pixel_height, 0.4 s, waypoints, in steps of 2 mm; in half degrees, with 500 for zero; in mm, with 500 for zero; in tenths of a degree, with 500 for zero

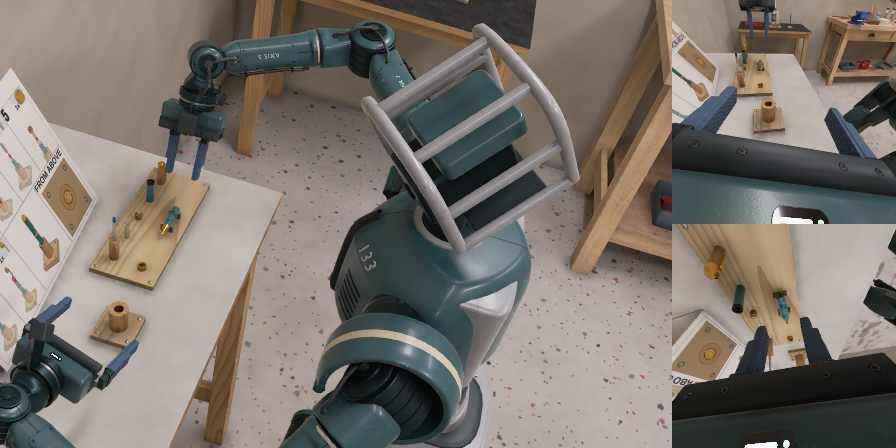R -94 1053 1207, -9 91 -41, 98 0 -21, 40. L -170 1034 806, 39 20 90, 89 16 -42, 110. Base. Camera 2048, 13 68 72, 98 -18 0

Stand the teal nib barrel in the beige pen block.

R181172493500501500500 L096327507 B500500500
